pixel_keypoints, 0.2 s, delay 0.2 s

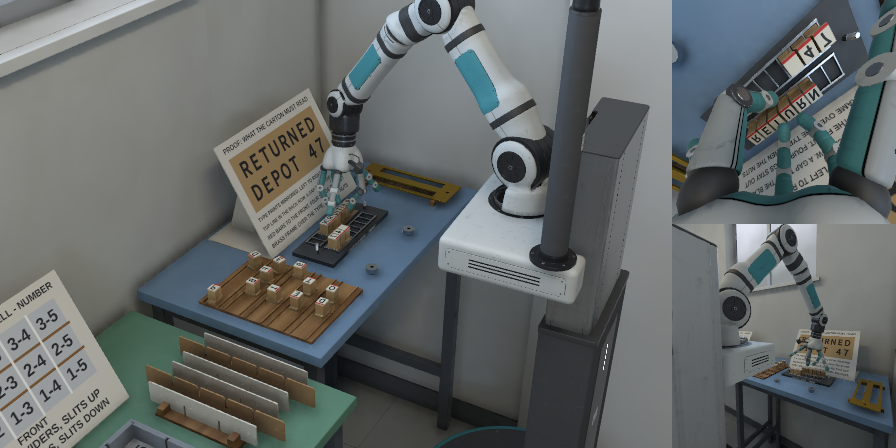R 14 -54 2289, -3 94 34, -85 -20 49, 34, tips 0 -25 146, 112 -37 129, 15 21 147, -14 20 146, -113 -37 129. Base. Camera 1220, -1 -86 -51

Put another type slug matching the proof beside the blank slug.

R495416474508488477487486472t500499500i500500501m500501500r499500500l500500500 B500500500
